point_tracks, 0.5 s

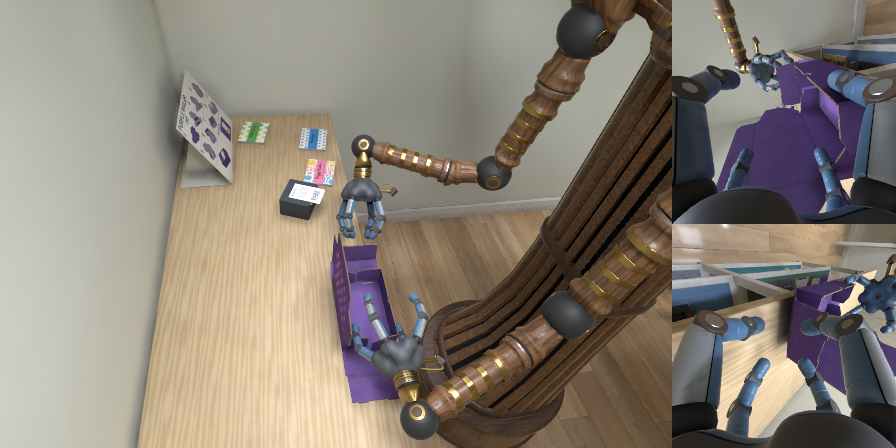R 78 31 1368, -5 100 -3, -54 -5 -84, 74, tips 0 -49 179, 44 0 179, 0 45 179, -44 0 178. L 129 242 1125, -18 -65 74, 52 57 63, 155, tips 0 88 179, 87 0 179, 0 -87 179, -87 0 179. Base. Camera 1107, 5 -68 -73
0: (360.5, 195.6, 1.372)
1: (365.8, 232.9, 1.408)
2: (351.5, 232.0, 1.329)
3: (0.000, -0.049, 0.179)
4: (0.044, 0.000, 0.179)
5: (0.000, 0.045, 0.179)
6: (-0.044, 0.000, 0.178)
10: (396.4, 352.9, 1.037)
11: (397.4, 327.1, 1.181)
12: (367.8, 298.5, 1.070)
13: (0.000, 0.088, 0.179)
14: (0.087, 0.000, 0.179)
15: (0.000, -0.087, 0.179)
16: (-0.087, 0.000, 0.179)
base: (0.000, 0.000, 0.000)

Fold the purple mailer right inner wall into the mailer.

0: (359.5, 196.9, 1.371)
1: (364.9, 234.1, 1.407)
2: (350.6, 233.4, 1.329)
3: (0.000, -0.046, 0.179)
4: (0.046, 0.000, 0.179)
5: (0.000, 0.046, 0.179)
6: (-0.046, 0.000, 0.179)
10: (395.5, 354.3, 1.043)
11: (398.2, 327.2, 1.185)
12: (366.2, 300.7, 1.076)
13: (0.000, 0.087, 0.179)
14: (0.088, 0.000, 0.179)
16: (-0.104, 0.015, 0.174)
